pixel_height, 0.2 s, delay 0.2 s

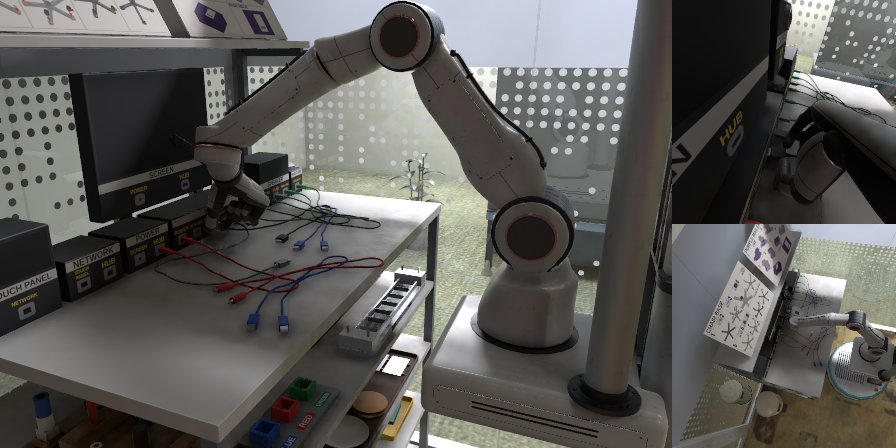R -270 396 1230, -37 90 21, 50 0 86, 9, tips 21 47 153, 25 90 157, 9 64 89, -14 61 80, -31 59 73. Base. Camera 415, 0 30 95, 100 1 0

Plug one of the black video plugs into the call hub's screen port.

R226231013510507500502t501498501i500500500m500499509r500498508l500498507 B500500500
